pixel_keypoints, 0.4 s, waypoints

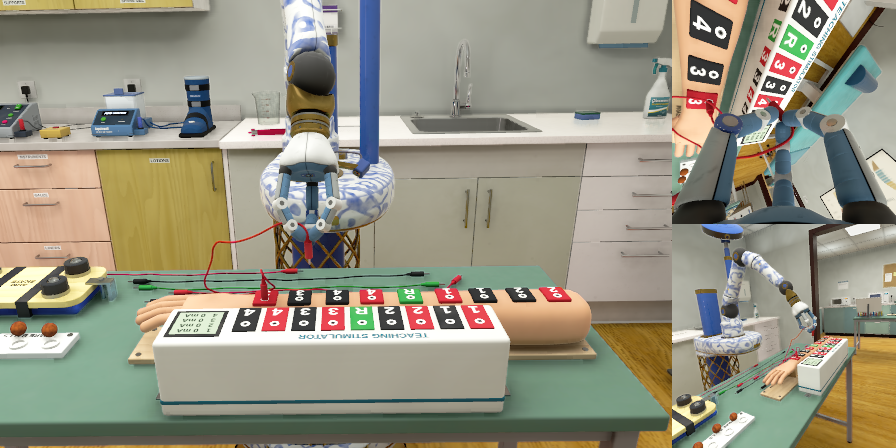R -40 15 753, -1 97 -22, -7 -22 -97, 6, tips 0 -16 147, 7 2 142, -8 3 143. Base. Camera 1297, -2 -94 -34

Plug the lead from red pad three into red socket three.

R489446474495563427496553435i492499496m508499496 B500500500
